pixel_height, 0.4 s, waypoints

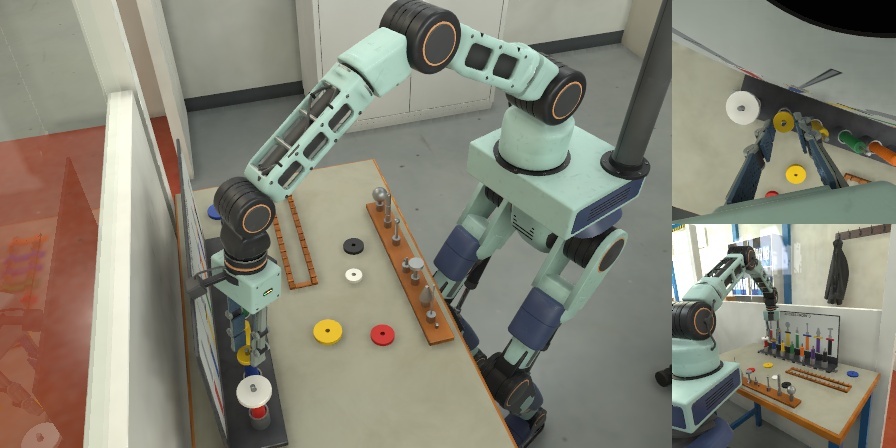R -180 822 617, -11 99 -10, -75 -1 67, 34. Base. Camera 946, -3 67 74, 100 4 0

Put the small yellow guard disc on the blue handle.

R247345123500500498523 B500500500
